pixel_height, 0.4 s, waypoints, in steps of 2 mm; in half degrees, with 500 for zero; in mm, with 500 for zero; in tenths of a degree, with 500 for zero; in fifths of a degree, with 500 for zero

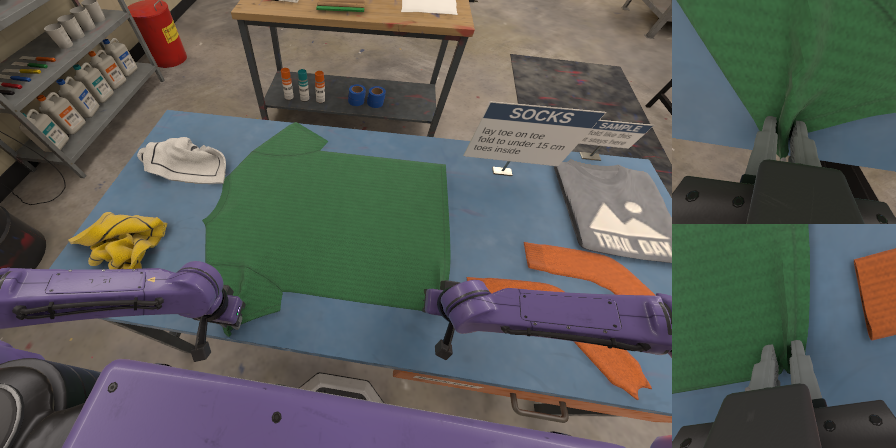R 237 685 222, 5 94 34, 99 0 -15, 17. L -240 688 179, 0 100 0, 99 0 -15, 18. Base. Head 9 57. Camera 1543, 0 84 54, 100 0 0

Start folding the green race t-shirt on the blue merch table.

R432301429500500501489 L230320426500500501488 B500500501 E500500
